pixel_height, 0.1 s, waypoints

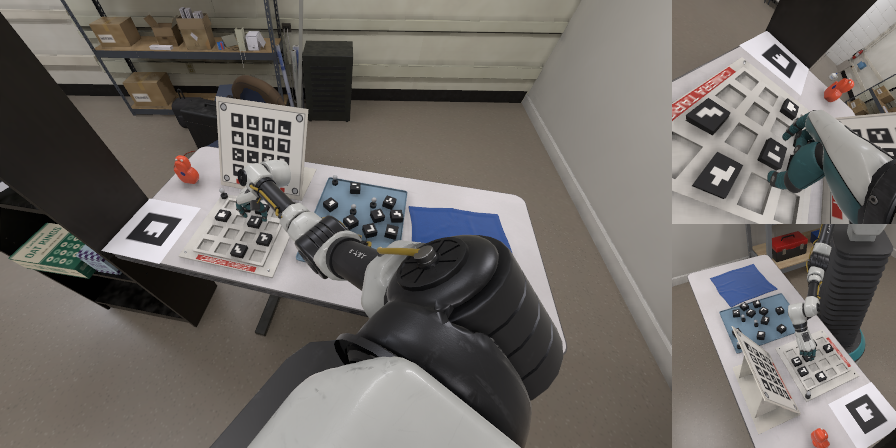R -271 677 569, 0 100 0, -97 0 25, 36, tips 15 12 125, 15 81 126, 6 44 67, -10 42 59, -22 40 54. Base. Head -50 51. Camera 732, 0 78 62, 100 -1 0

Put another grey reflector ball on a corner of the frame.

R261208085500504500501t500499500i500501500m500500506r500500505l500499503 B500500500 E497501
